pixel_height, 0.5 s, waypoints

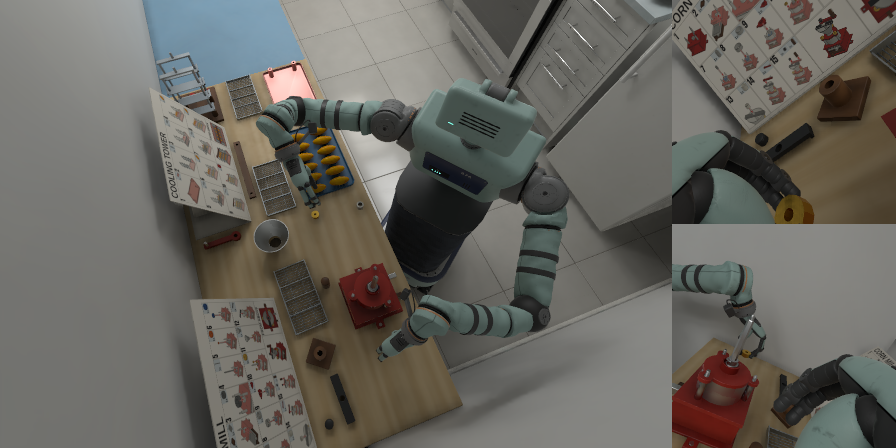R -77 787 416, 38 91 -19, 11 -24 -96, 47, tips 13 10 105, 18 69 105, 3 69 106. L 111 945 47, -1 100 -1, 76 1 65, 19, tips 13 -23 105, 17 -55 105, 4 -55 106. Base. Camera 1047, -3 92 39, 100 3 0

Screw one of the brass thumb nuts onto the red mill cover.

R314193260501499500501t500500500i500500500m500500500 L392310167501463499485t500489497i500505498m500505498 B500500500
